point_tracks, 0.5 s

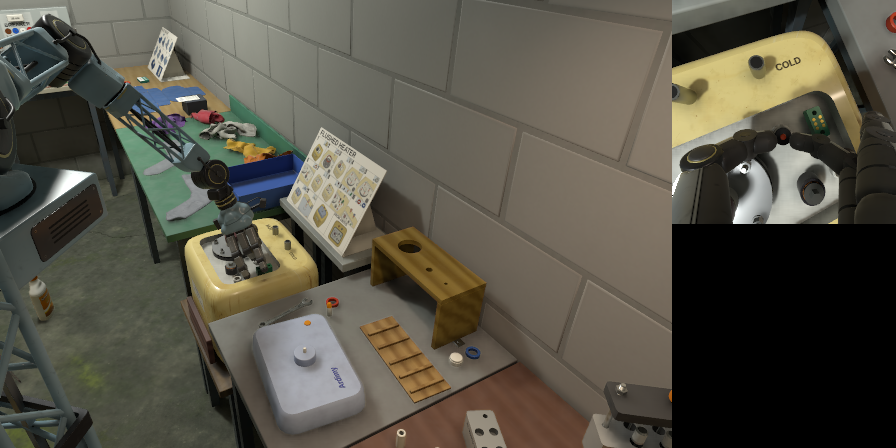R -236 88 1482, 41 81 42, 5 44 -90, 14, tips 0 -21 159, 30 108 170, 0 17 161, -30 94 176. Camera 878, 0 -85 -52
0: (237.0, 219.6, 1.432)
1: (257.1, 249.3, 1.497)
2: (256.1, 254.9, 1.467)
3: (0.000, -0.021, 0.159)
4: (0.030, 0.108, 0.170)
5: (0.000, 0.017, 0.161)
6: (-0.030, 0.094, 0.176)

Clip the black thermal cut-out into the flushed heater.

0: (237.0, 219.8, 1.433)
1: (256.9, 250.6, 1.493)
2: (256.3, 253.9, 1.475)
3: (0.000, -0.007, 0.151)
4: (0.030, 0.109, 0.170)
5: (0.000, -0.009, 0.142)
